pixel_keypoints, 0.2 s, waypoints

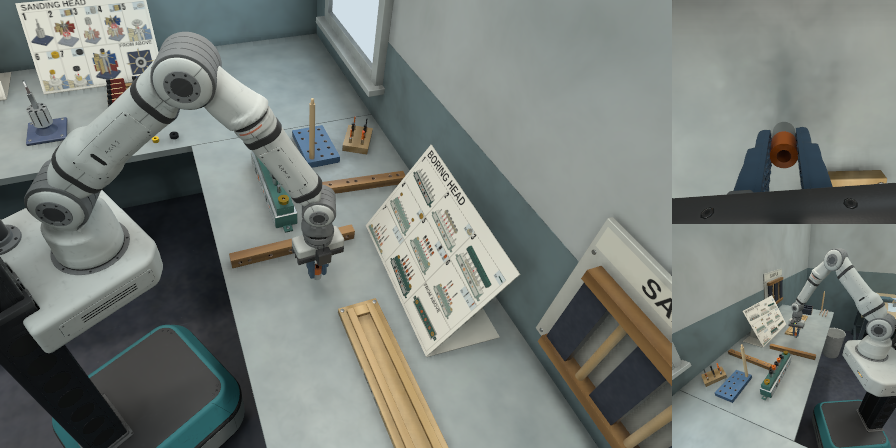R -45 113 1181, -4 68 73, 92 -26 29, 20. Base. Camera 1019, 4 -68 -73

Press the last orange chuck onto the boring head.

R461440539459494538466491533 B499500500
